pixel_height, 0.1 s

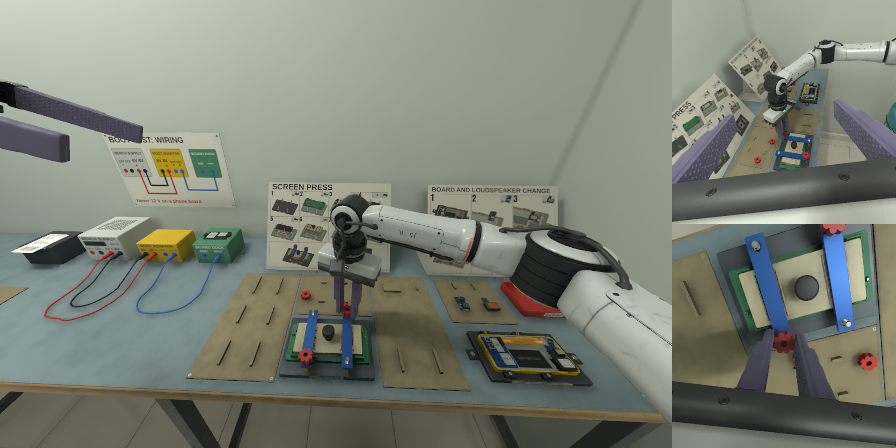R 27 444 379, 0 100 0, -90 0 44, 26. L -268 34 269, 89 38 24, 27 -3 -96, 128. Base. Camera 505, 0 48 88, 100 0 0

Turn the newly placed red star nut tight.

R347308062500555500495 L098136471
